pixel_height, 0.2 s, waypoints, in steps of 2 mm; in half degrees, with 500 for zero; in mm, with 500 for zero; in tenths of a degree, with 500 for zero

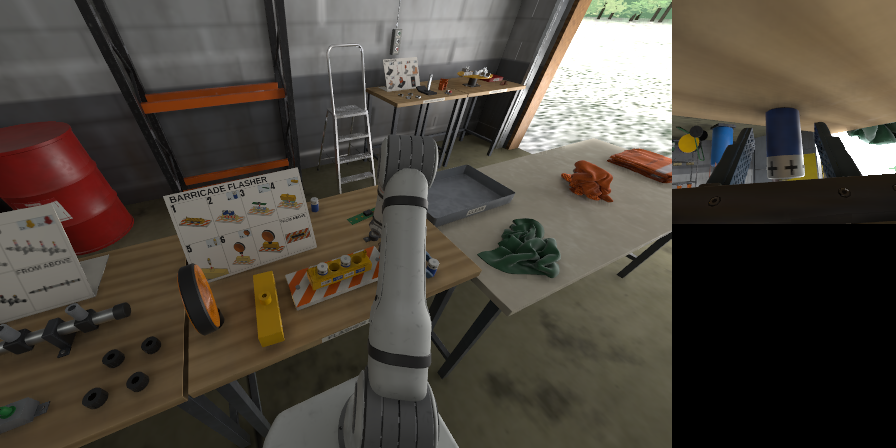R 314 670 541, 73 61 -30, 37 1 93, 56. Base. Camera 1559, 0 66 75, 100 0 0

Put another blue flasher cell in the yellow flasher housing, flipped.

R429267443 B500500500
